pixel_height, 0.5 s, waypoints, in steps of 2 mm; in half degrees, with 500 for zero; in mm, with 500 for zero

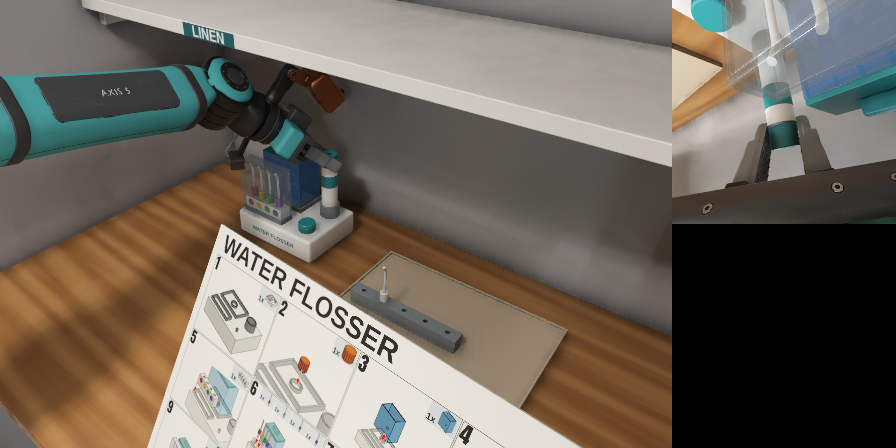R -10 441 843, 73 63 28, -37 2 93, 27. Camera 1456, 0 56 83, 100 0 0

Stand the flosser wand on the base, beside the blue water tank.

R329168499500501500495
